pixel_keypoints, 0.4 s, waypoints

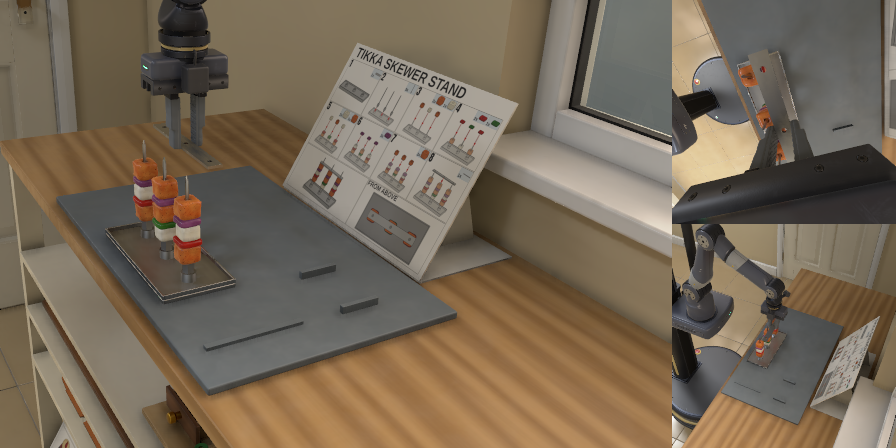R -214 -123 1158, -6 91 42, 84 -18 52, 22. Base. Camera 585, 6 -91 -42

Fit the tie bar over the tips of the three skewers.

R332251490322379493343375488 B500500500
